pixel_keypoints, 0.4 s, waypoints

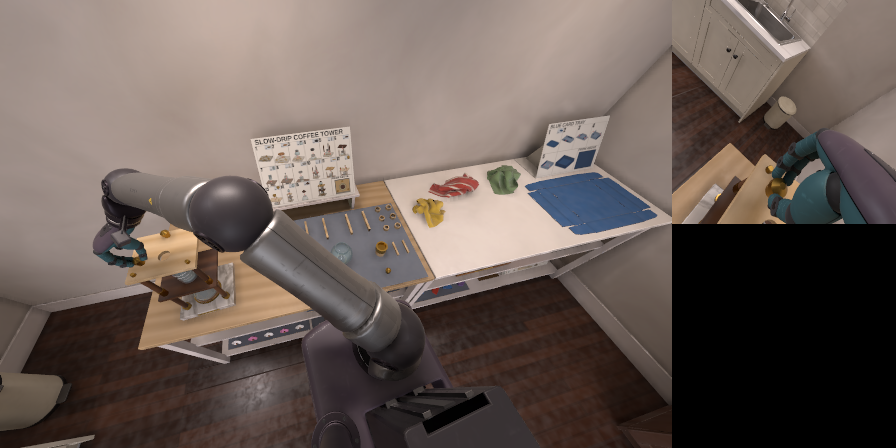R -534 93 596, -2 60 80, -92 31 -25, 15, tips 15 32 124, 24 61 125, 7 62 125, -10 43 56, -22 42 51. Base. Camera 919, 0 -60 -80

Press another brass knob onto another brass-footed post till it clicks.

R247532510291563507282568512t503519493i499489496m499492497r500500500l501499500 B500500500
